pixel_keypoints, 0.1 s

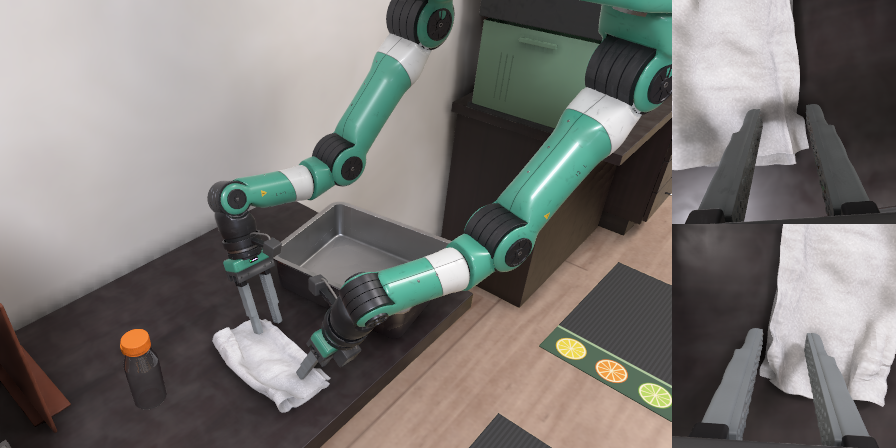R -129 183 1075, 24 94 25, -71 35 -61, 34. L -39 244 989, -33 57 75, 75 -32 58, 36. Base. Camera 1524, 0 -83 -56

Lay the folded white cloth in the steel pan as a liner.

R415564507443641506420661506 L500673507489705506464727506
